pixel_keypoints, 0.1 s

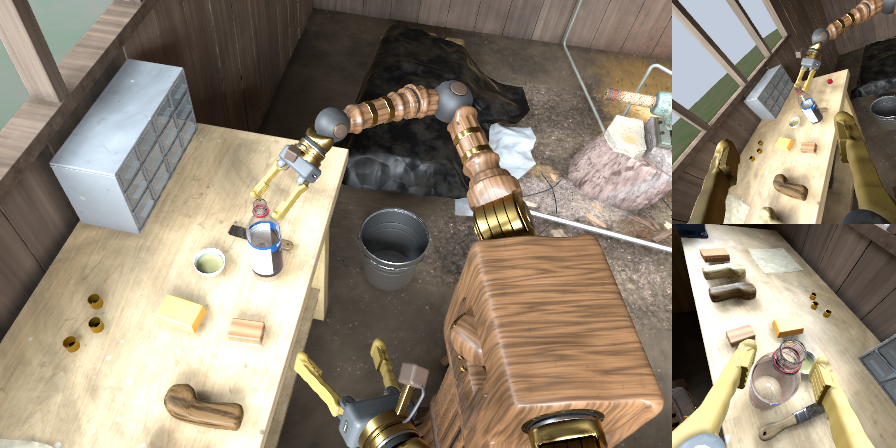R -141 -46 1170, -64 77 8, -67 -60 43, 58. L 8 179 746, -41 -53 74, 89 -5 45, 100. Camera 2019, 2 -61 -79

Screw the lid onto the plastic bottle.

R471377496453463506427432501 L536777571534669559459692566
